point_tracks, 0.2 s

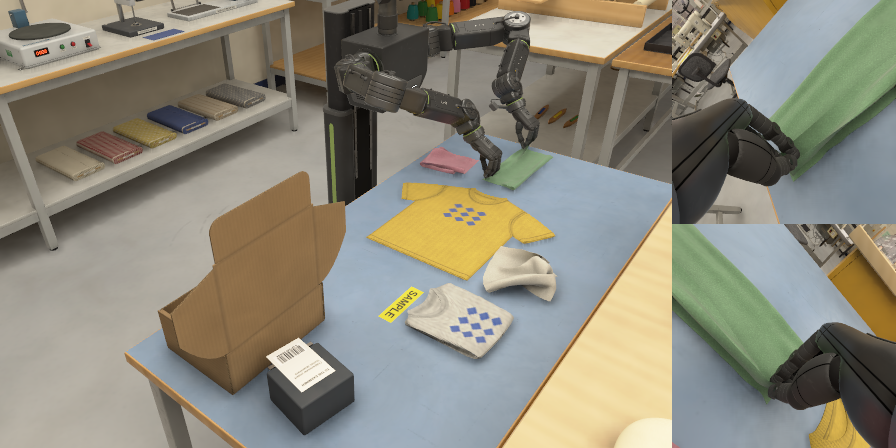R 462 -156 1776, 4 84 55, 85 26 -47, 0, tips 12 32 105, 16 42 105, 4 41 105, -10 38 102, -23 40 92. L 614 -259 1921, 4 84 54, -71 -36 61, 0, tips 13 -38 102, 19 -43 105, 3 -36 104, -11 -38 102, -23 -40 92. Base. Camera 882, -4 -84 -55
0: (492.2, 134.8, 1.711)
1: (484.7, 170.6, 1.781)
2: (491.1, 172.1, 1.771)
3: (0.012, 0.032, 0.105)
4: (0.016, 0.042, 0.105)
5: (0.004, 0.041, 0.105)
6: (-0.010, 0.038, 0.102)
7: (-0.023, 0.040, 0.092)
10: (528.0, 109.0, 1.856)
11: (520.3, 142.8, 1.927)
12: (525.8, 144.5, 1.915)
13: (0.013, -0.038, 0.102)
14: (0.019, -0.043, 0.105)
15: (0.003, -0.036, 0.104)
16: (-0.011, -0.038, 0.102)
17: (-0.023, -0.040, 0.092)
base: (0.000, 0.000, 0.000)

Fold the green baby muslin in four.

0: (490.6, 134.6, 1.714)
1: (483.3, 170.3, 1.784)
2: (489.6, 171.8, 1.775)
3: (0.015, 0.053, 0.096)
4: (0.016, 0.030, 0.100)
5: (0.004, 0.036, 0.103)
6: (-0.010, 0.039, 0.102)
10: (526.5, 109.1, 1.858)
11: (518.7, 142.7, 1.930)
12: (524.2, 144.4, 1.918)
13: (0.014, -0.048, 0.098)
14: (0.017, -0.034, 0.102)
15: (0.004, -0.033, 0.103)
17: (-0.023, -0.041, 0.092)
